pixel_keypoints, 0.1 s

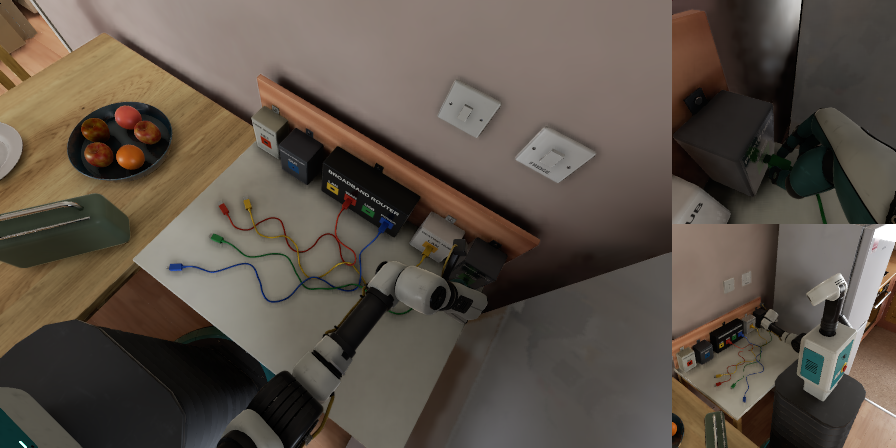R 298 147 757, 24 -7 97, 84 51 -17, 4, tips 16 33 125, 16 60 125, 6 45 66, -10 42 58, -22 41 53. Base. Camera 787, 7 -41 -91

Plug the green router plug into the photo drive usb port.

R635612504623586503629591504t500506499i501495499m500500500r500500500l500500500 B500500500
